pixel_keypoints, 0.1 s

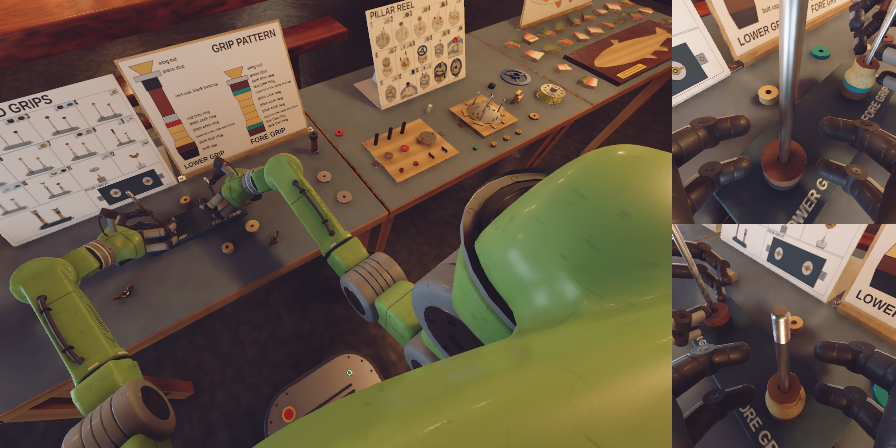R -328 -74 736, -86 15 49, 15 -84 53, 44, tips 18 -31 131, 18 29 131, -18 30 130, -18 -30 131. L -441 -5 716, 28 -42 86, 95 27 -17, 50, tips 18 33 133, 18 -33 133, -18 -34 133, -18 33 133. Base. Camera 1454, 0 -53 -85

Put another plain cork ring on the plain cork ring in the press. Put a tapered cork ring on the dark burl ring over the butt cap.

R418436501380468497390437502t500500501i500502500m500501500r500498500 L271540469330509474304498475t500501500i500499500m500500500r500501500 B500500500
